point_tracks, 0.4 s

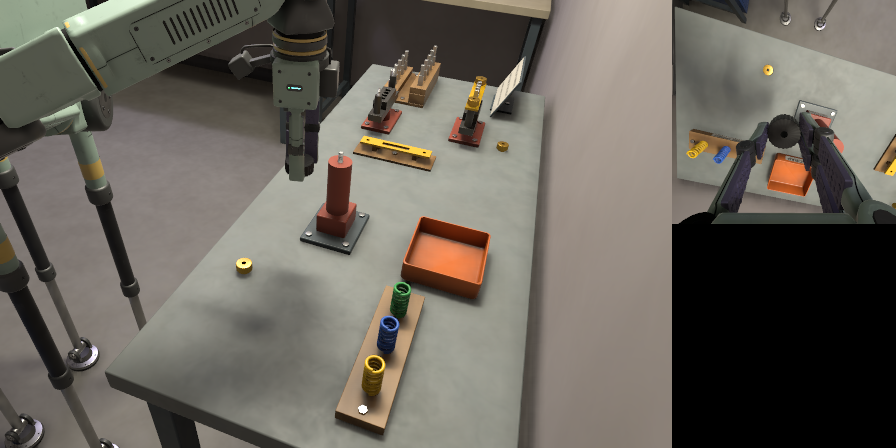R -50 -90 677, -5 78 63, 9 -62 78, 38. Base. Camera 1394, 5 -78 -63
0: (298.9, 73.3, 0.602)
1: (295.3, 169.1, 0.655)
2: (301.5, 147.3, 0.700)
base: (0.000, 0.000, 0.000)

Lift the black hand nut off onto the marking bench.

0: (287.9, 148.3, 0.646)
1: (280.8, 229.5, 0.703)
2: (295.2, 210.6, 0.739)
